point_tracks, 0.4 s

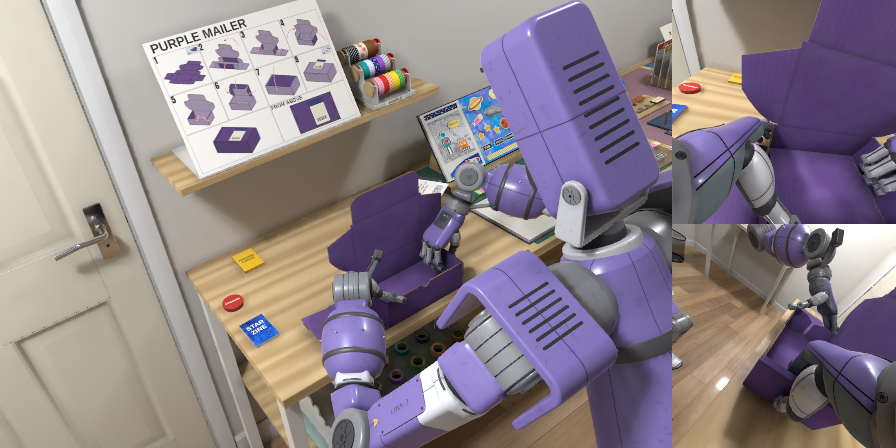R 260 98 1403, 15 80 58, -82 42 -38, 5, tips 15 36 123, 21 56 124, 5 56 123, -13 57 120. L 97 151 1325, 67 30 68, 66 18 -73, 96, tips 15 32 111, 21 -125 112, 4 -126 112, -12 -126 108. Base. Camera 1736, -12 -82 -56
0: (441.6, 224.0, 1.333)
1: (447.5, 261.7, 1.408)
2: (439.7, 266.3, 1.399)
3: (0.015, 0.036, 0.123)
4: (0.021, 0.056, 0.124)
5: (0.005, 0.056, 0.123)
6: (-0.013, 0.057, 0.120)
10: (343.3, 277.4, 1.242)
11: (397.1, 297.0, 1.282)
12: (360.3, 283.3, 1.367)
13: (0.015, 0.032, 0.111)
14: (0.021, -0.125, 0.112)
15: (0.004, -0.126, 0.112)
16: (-0.012, -0.126, 0.108)
base: (0.000, 0.000, 0.000)

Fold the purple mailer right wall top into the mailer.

0: (440.7, 223.9, 1.333)
1: (447.4, 261.1, 1.409)
2: (437.8, 266.9, 1.397)
3: (0.014, 0.034, 0.122)
4: (0.019, 0.060, 0.124)
5: (0.005, 0.060, 0.123)
6: (-0.013, 0.060, 0.120)
10: (344.3, 280.2, 1.247)
11: (397.3, 300.3, 1.288)
12: (360.6, 285.4, 1.372)
13: (0.005, 0.019, 0.117)
14: (0.022, -0.120, 0.113)
15: (0.004, -0.125, 0.112)
